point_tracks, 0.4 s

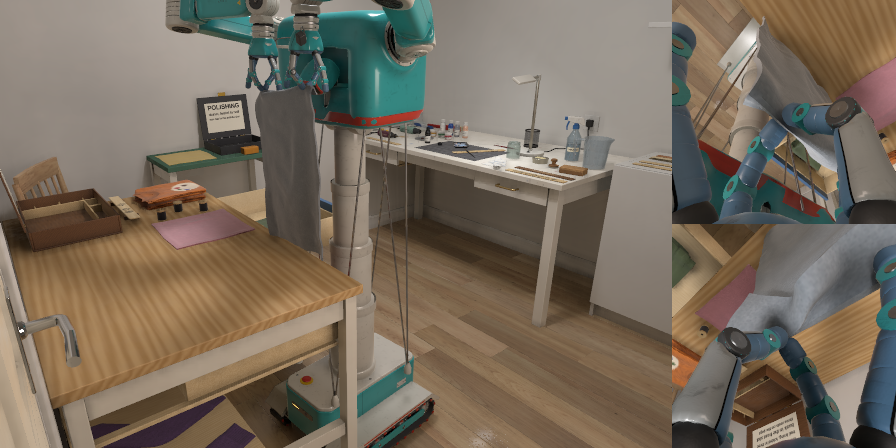R -200 -377 1376, -4 95 31, -75 17 -64, 0, tips 0 -6 122, 76 0 121, 0 4 122, -76 0 122. L -74 -333 1211, -3 95 32, -75 19 -63, 0, tips 0 8 120, 75 0 122, 0 -6 118, -76 0 122. Base. Camera 1383, -2 -94 -35
0: (262.0, 39.4, 1.339)
1: (265.2, 85.8, 1.382)
2: (259.1, 85.8, 1.369)
3: (0.000, -0.006, 0.122)
4: (0.076, 0.000, 0.121)
5: (0.000, 0.004, 0.122)
6: (-0.076, 0.000, 0.122)
10: (305.1, 32.1, 1.173)
11: (300.9, 85.2, 1.205)
12: (307.6, 85.1, 1.217)
13: (0.000, 0.008, 0.120)
14: (0.075, 0.000, 0.122)
15: (0.000, -0.006, 0.118)
16: (-0.076, 0.000, 0.122)
base: (0.000, 0.000, 0.000)

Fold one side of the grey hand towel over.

0: (251.7, 46.0, 1.328)
1: (254.9, 92.7, 1.371)
2: (248.7, 92.7, 1.358)
3: (0.000, 0.017, 0.105)
5: (0.000, -0.027, 0.093)
10: (293.9, 40.1, 1.162)
11: (289.8, 93.4, 1.193)
12: (296.5, 93.3, 1.206)
13: (0.000, -0.009, 0.108)
14: (0.076, 0.000, 0.121)
15: (0.000, 0.017, 0.099)
16: (-0.075, 0.000, 0.122)
